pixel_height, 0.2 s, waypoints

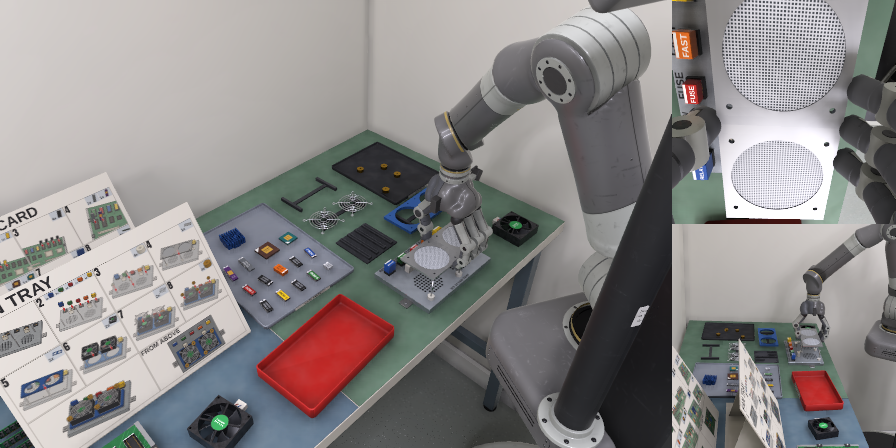R 223 788 898, 2 100 -2, 70 -2 -72, 85, tips 0 -57 176, 30 51 178, 0 51 178, -30 51 178. Base. Camera 885, -2 63 78, 100 3 0

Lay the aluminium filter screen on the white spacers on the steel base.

R445247087501500499485t500514499i500491499m500491499r500492499 B500500500
